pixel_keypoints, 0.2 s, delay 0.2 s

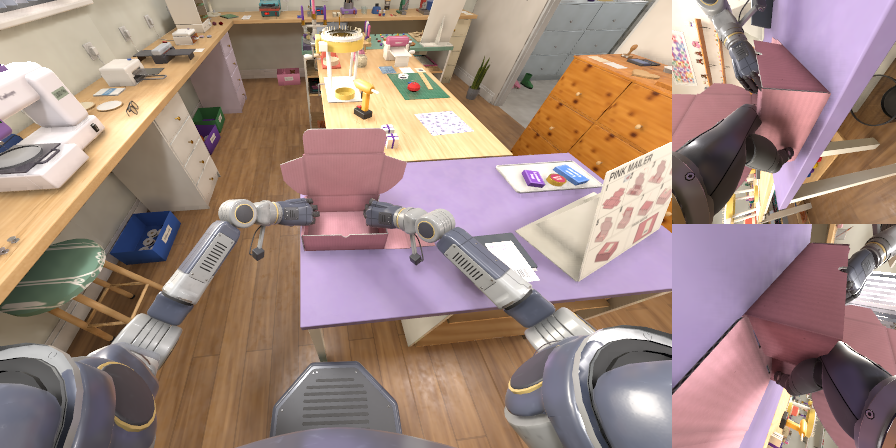R 129 -33 732, 6 -26 96, -100 2 6, 0, tips 15 37 124, 21 52 125, 4 50 125, -12 49 121, -27 49 109. L -94 -19 713, 9 -4 99, -100 2 9, 3, tips 15 -38 123, 22 -56 125, 4 -56 124, -12 -57 121, -28 -58 109. Base. Head -2 51. Camera 1376, 0 -62 -78

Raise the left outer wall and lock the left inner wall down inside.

R543501508540485506534485506t501510497i500495498m500498499r500499500l500500500 L460497526468496521472495522t502481493i499509496m500503499r500502499l500501500 B500500500
